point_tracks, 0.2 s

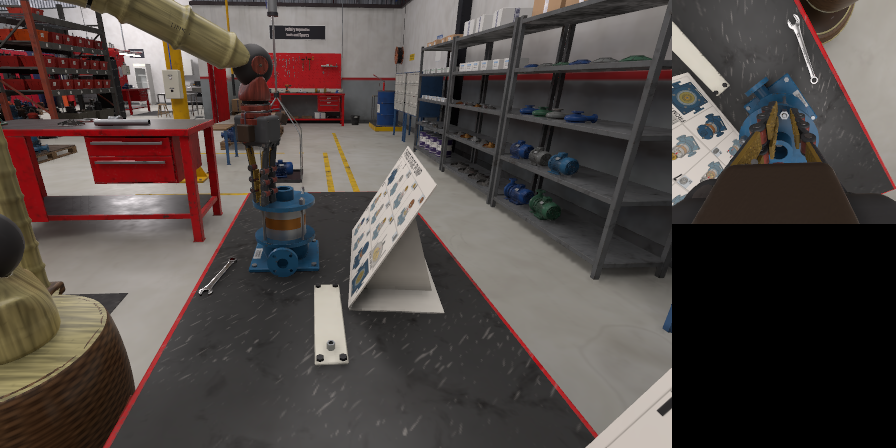R -171 -68 867, 0 93 37, -86 -18 47, 20. Camera 435, 1 -93 -36
0: (257.6, 141.8, 0.823)
1: (268.3, 195.1, 0.857)
2: (255.1, 192.6, 0.876)

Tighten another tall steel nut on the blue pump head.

0: (256.9, 141.6, 0.823)
1: (269.6, 193.7, 0.866)
2: (252.6, 193.6, 0.867)
